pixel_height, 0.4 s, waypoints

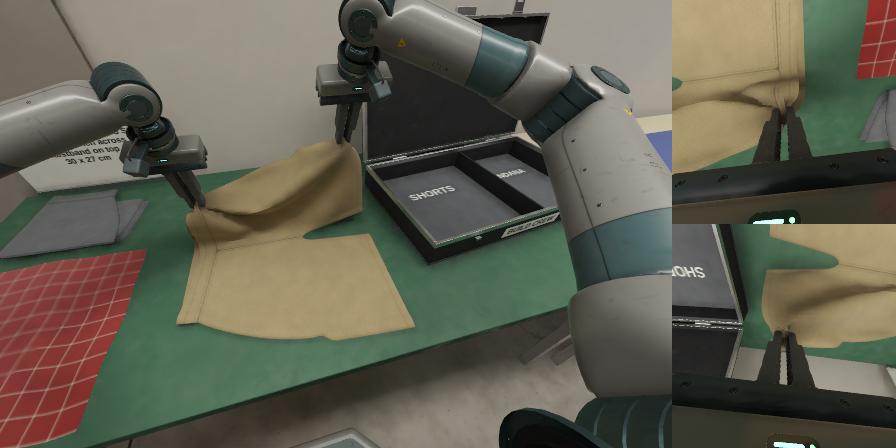R 16 260 571, -11 90 42, -97 0 -25, 9. L -326 372 472, -7 97 25, -97 0 -25, 10. Base. Head -14 43. Camera 524, 0 69 73, 100 0 0

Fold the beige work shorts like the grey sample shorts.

R342136264500500500496 L195200152500500500496 B398500500
